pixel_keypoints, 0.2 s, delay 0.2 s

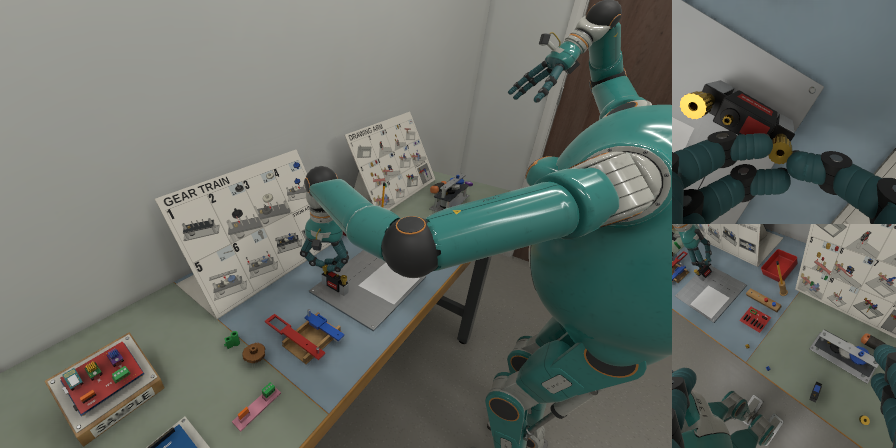R 527 -358 947, -61 70 37, 6 -43 90, 126, tips 0 -75 146, 12 74 147, -12 74 147. L -27 111 871, 2 86 50, -97 -10 21, 3, tips 0 10 129, 12 -16 131, -12 -3 128. Base. Camera 589, -2 -86 -51

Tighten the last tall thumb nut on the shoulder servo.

R725249499 L489505494489564498492568490t500494497i500508497m500500500 B500500500
